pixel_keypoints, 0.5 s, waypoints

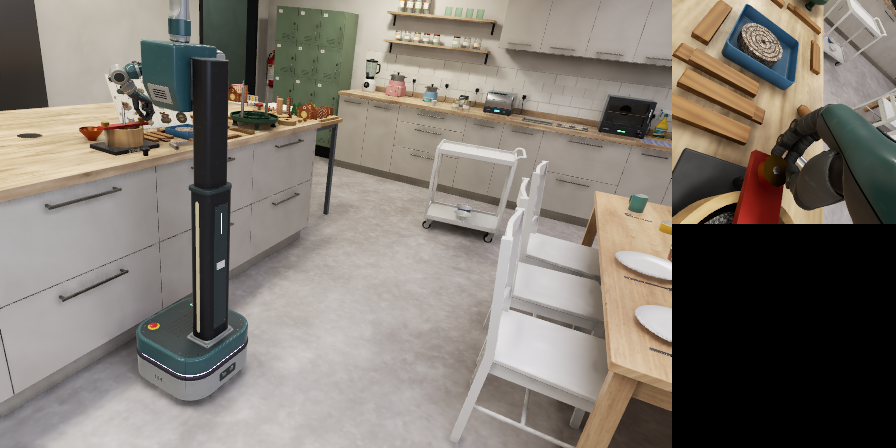R -899 -491 2081, -9 93 36, 64 -22 74, 0, tips 4 50 116, 24 63 125, 6 62 124, -10 43 56, -22 42 51. Base. Camera 1478, 11 -92 -38

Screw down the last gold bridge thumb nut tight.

R305301499302341498309340499t509486508i499496500m500499501r500498505l501499503 B500500499
